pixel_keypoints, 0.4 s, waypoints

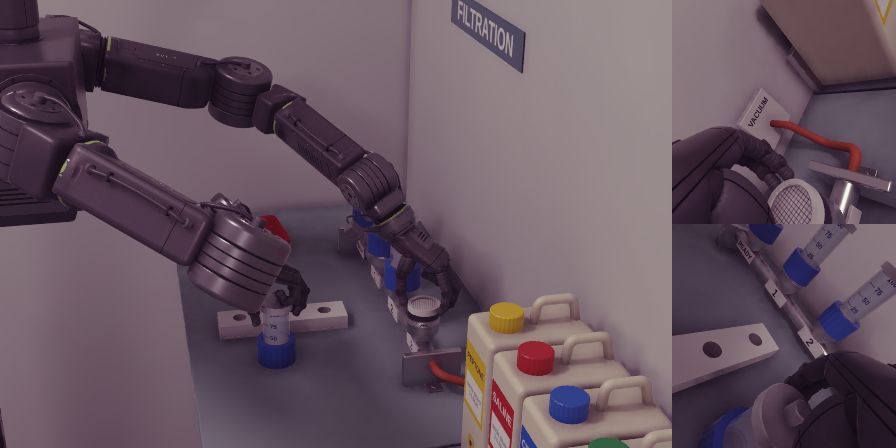R -92 136 1571, 0 92 40, 83 -22 51, 54, tips 12 6 105, 20 74 106, 6 72 105, -8 34 55, -18 33 50. L 133 118 1545, 0 91 40, -93 -15 34, 48, tips 13 -8 104, 20 -68 105, 5 -69 105, -9 -35 47, -18 -35 43. Base. Camera 846, 0 -91 -41

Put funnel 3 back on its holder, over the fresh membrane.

R437529501427640507451628496t500514500i500489500m500488500l500500500 L581478494553582496604595494t500506500i500492500m500494500r500501505l500501504
